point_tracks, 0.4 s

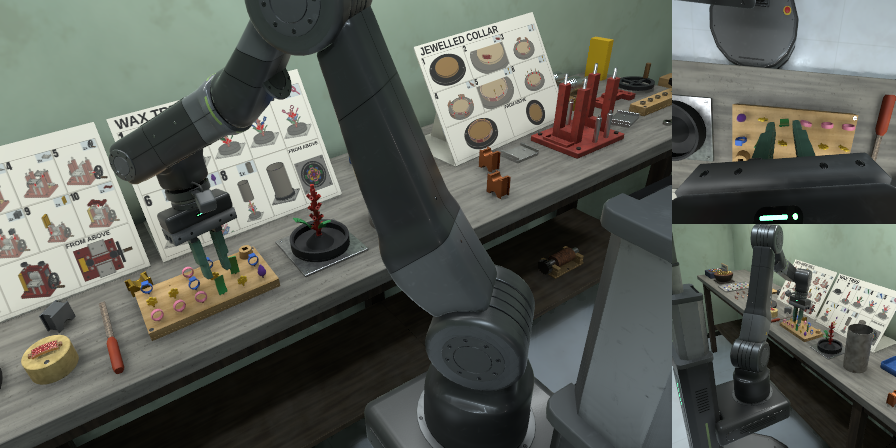R -204 72 855, 20 88 42, -77 41 -49, 24. Base. Camera 584, -10 -83 -54
0: (191.9, 201.8, 0.805)
1: (226.0, 259.7, 0.866)
2: (203.1, 271.4, 0.844)
base: (0.000, 0.000, 0.000)

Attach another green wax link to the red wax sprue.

0: (194.9, 214.9, 0.821)
1: (229.1, 271.0, 0.880)
2: (206.7, 282.9, 0.859)
